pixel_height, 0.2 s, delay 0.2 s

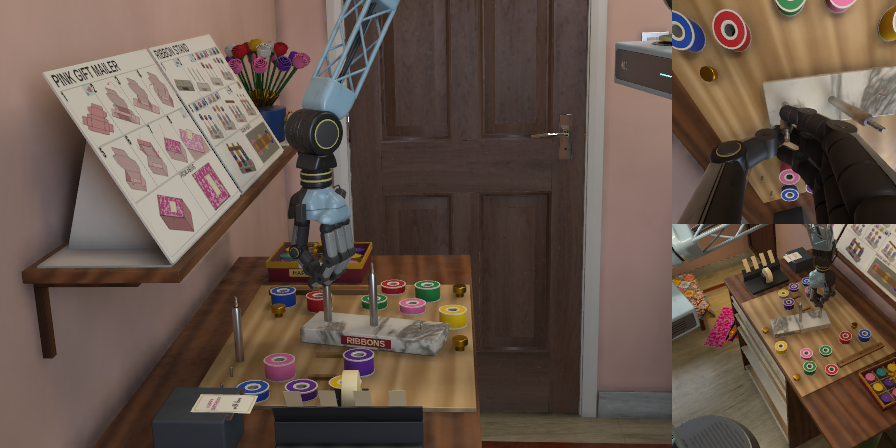R -53 540 1707, 0 100 0, 85 0 -52, 0, tips 0 -7 174, 30 3 176, 0 9 178, -30 1 174. Camera 680, -1 25 97, 100 4 0

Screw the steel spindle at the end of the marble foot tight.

R318272139500599500500t500516492i500495498m500488495r500499500
